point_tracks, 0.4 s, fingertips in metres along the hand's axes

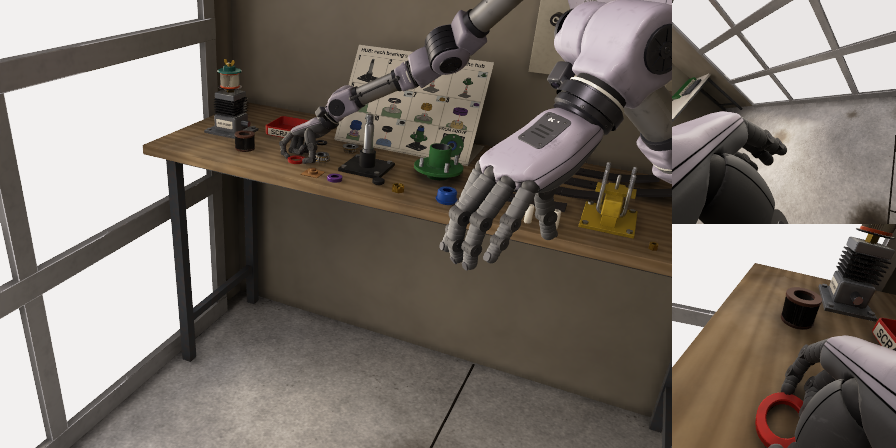R -111 -174 1800, -25 96 13, -78 -27 57, 28, tips 16 17 109, 24 76 110, 5 44 75, -11 40 66, -27 38 59. L 172 14 662, -4 90 44, 93 -13 35, 96, tips 15 12 123, 26 -105 124, 5 -106 125, -16 -106 122, -40 -102 103. Base. Camera 644, 4 -90 -44
0: (305.6, 118.9, 1.785)
1: (301.7, 162.8, 1.787)
2: (289.0, 159.0, 1.814)
3 thumb: (0.016, 0.017, 0.109)
4 index: (0.024, 0.076, 0.110)
5 middle: (0.005, 0.044, 0.075)
6 ring: (-0.011, 0.040, 0.066)
7 little: (-0.027, 0.038, 0.059)
10: (521.5, 124.0, 0.609)
11: (547.4, 228.5, 0.683)
12: (453.5, 244.4, 0.642)
13 thumb: (0.015, 0.012, 0.123)
14 index: (0.026, -0.105, 0.124)
15 middle: (0.005, -0.106, 0.125)
16 ring: (-0.016, -0.106, 0.122)
17 little: (-0.040, -0.102, 0.103)
base: (0.000, 0.000, 0.000)

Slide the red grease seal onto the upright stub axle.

0: (305.7, 118.9, 1.785)
1: (299.5, 162.1, 1.792)
2: (291.2, 159.6, 1.810)
3 thumb: (0.016, 0.024, 0.108)
4 index: (0.023, 0.071, 0.109)
5 middle: (0.005, 0.044, 0.071)
6 ring: (-0.011, 0.040, 0.063)
7 little: (-0.027, 0.038, 0.057)
10: (521.5, 123.8, 0.609)
11: (547.4, 228.3, 0.683)
12: (453.5, 244.2, 0.641)
